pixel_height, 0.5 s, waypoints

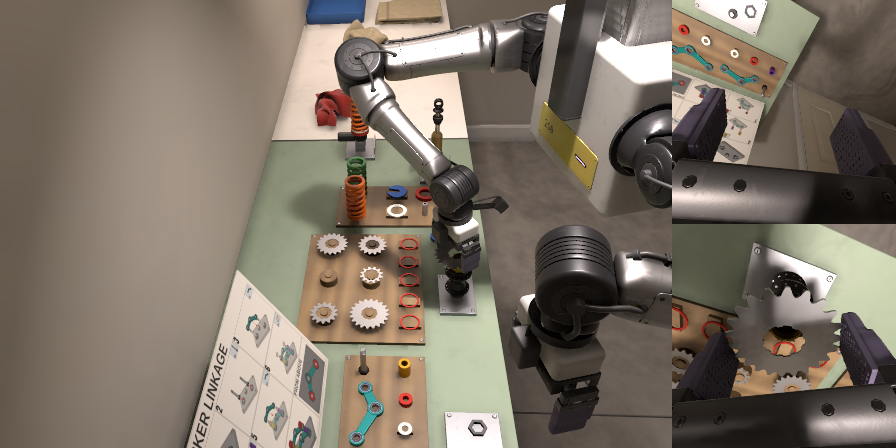R 201 906 974, 9 99 4, 43 0 -90, 92. L 203 607 424, 0 100 0, 19 0 -98, 94. Base. Camera 1040, -4 64 77, 100 6 0

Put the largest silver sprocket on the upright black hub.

R458252127500500500490 L545381433 B500500500
